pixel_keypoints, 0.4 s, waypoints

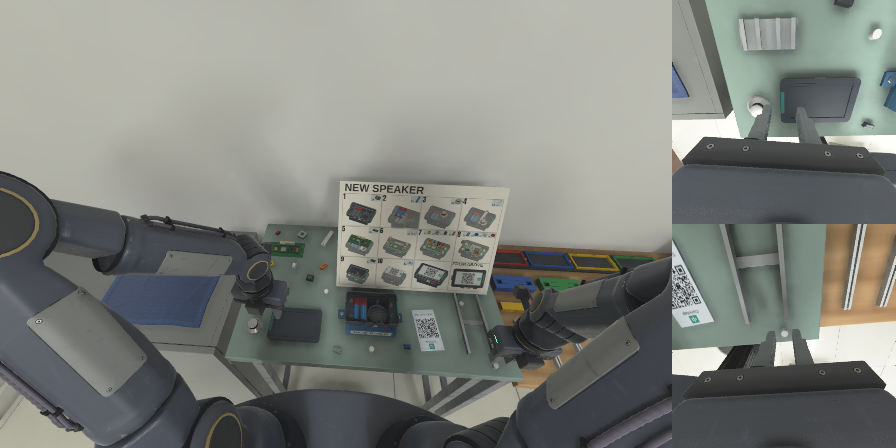R 372 301 611, 0 68 73, 100 5 -4, 23. L -163 214 663, 0 68 73, 98 13 -12, 35. Base. Camera 695, 0 -68 -73

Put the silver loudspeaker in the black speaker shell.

R691669500 L401599512425636514403634507 B500500500
